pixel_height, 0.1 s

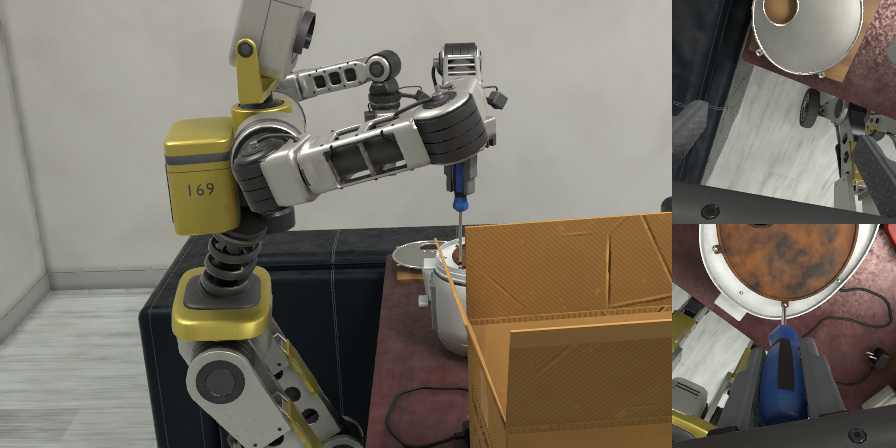R 177 495 1563, -2 100 1, 75 2 -67, 24. L 74 576 2020, 0 100 0, 6 0 -100, 110. Base. Camera 817, -2 33 94, 100 7 0

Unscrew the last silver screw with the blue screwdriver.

R460183325500538500476 L387161241 B500500500
